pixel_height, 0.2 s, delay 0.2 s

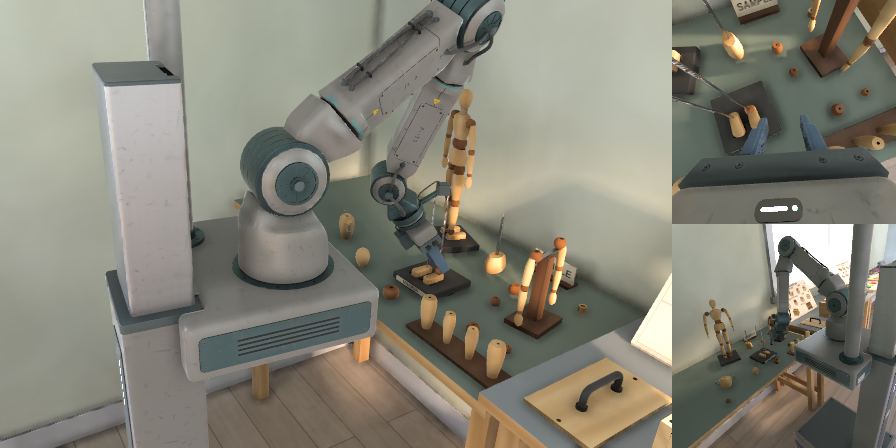R 242 594 1138, 54 83 14, 28 -2 -96, 46. Base. Camera 703, 2 41 91, 100 -4 0

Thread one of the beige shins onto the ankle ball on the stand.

R446275110501535498500
